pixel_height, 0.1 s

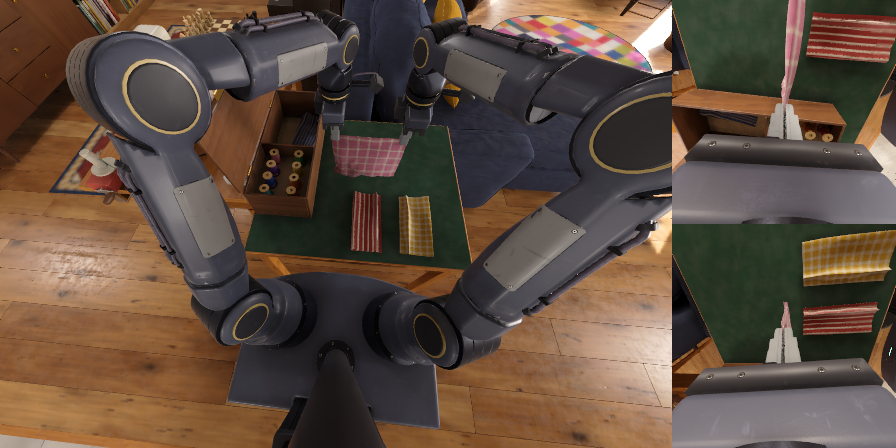R 180 436 458, 1 99 10, -10 10 -99, 2. L -2 436 475, 1 100 9, -9 9 -99, 2. Base. Head 6 64. Camera 655, 0 90 43, 100 0 0

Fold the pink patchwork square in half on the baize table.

R403138220500500500501 L334133219500500500501 B500500500
